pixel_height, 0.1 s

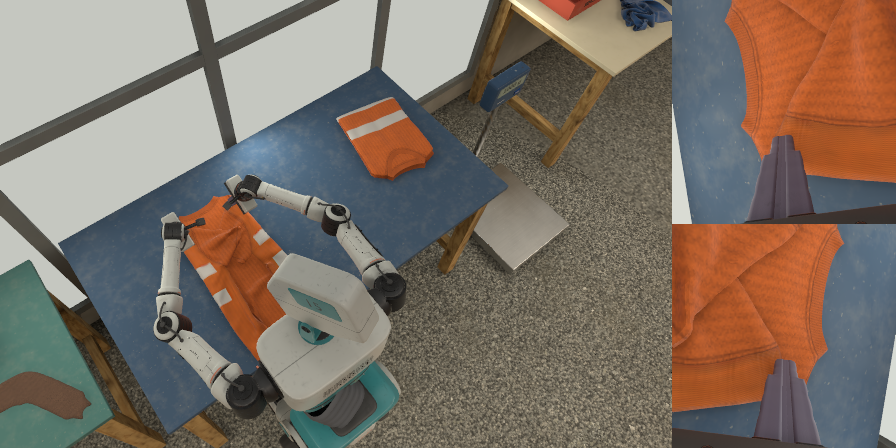R -349 1647 1010, -43 86 27, -54 -48 69, 0. L -504 1646 889, -16 86 48, 53 49 -69, 0. Base. Camera 1684, 2 87 49, 100 -3 0

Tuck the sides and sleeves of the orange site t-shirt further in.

R230202050499500498501 L182230051498499499501 B500500500
